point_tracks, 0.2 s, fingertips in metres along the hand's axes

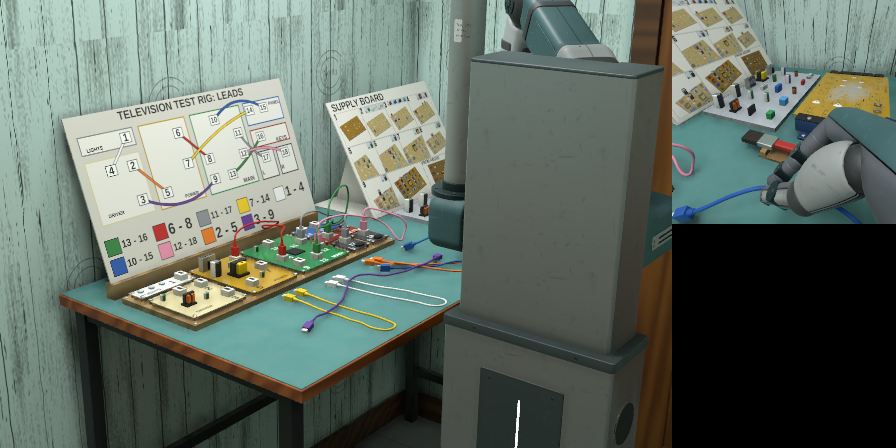R 263 10 2016, -59 56 57, 53 -26 81, 0, tips 17 38 125, 18 53 126, 6 45 63. Base. Camera 698, 0 -95 -31
0: (498.1, 195.0, 1.947)
1: (457.0, 229.2, 2.008)
2: (461.0, 226.7, 2.024)
3 thumb: (0.017, 0.038, 0.125)
4 index: (0.018, 0.053, 0.126)
5 middle: (0.006, 0.045, 0.063)
base: (0.000, 0.000, 0.000)

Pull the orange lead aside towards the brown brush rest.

0: (502.5, 205.8, 1.948)
1: (462.0, 240.4, 2.009)
2: (466.1, 237.8, 2.025)
3 thumb: (0.016, 0.053, 0.121)
4 index: (0.018, 0.039, 0.121)
